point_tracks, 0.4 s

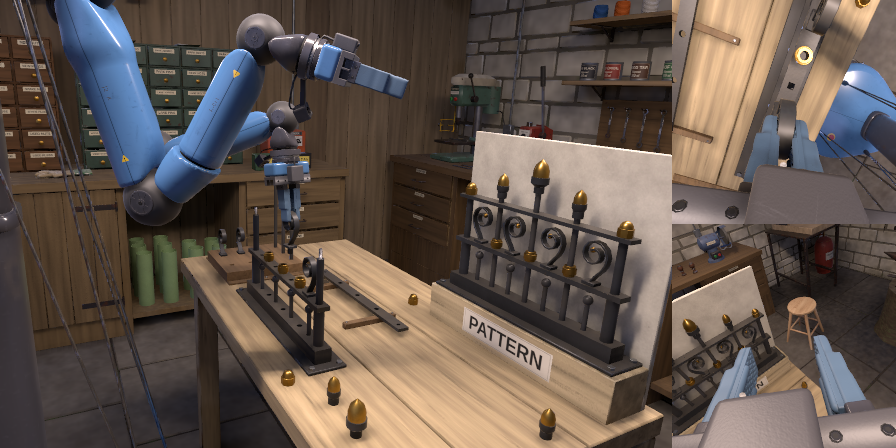R 94 -208 795, 94 34 -3, -12 25 -96, 54. L -105 -19 1205, 7 99 12, -79 13 -59, 14. Base. Camera 573, 3 -97 -25
0: (323.0, 61.0, 0.798)
1: (396.8, 86.9, 0.831)
2: (396.7, 86.6, 0.759)
10: (285.3, 162.6, 1.191)
11: (283.4, 215.5, 1.195)
12: (295.8, 213.7, 1.215)
base: (0.000, 0.000, 0.000)

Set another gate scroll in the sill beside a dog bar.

0: (323.0, 61.0, 0.799)
1: (396.8, 86.9, 0.831)
2: (396.7, 86.5, 0.760)
10: (288.5, 185.7, 1.178)
11: (287.2, 238.5, 1.186)
12: (295.3, 237.7, 1.195)
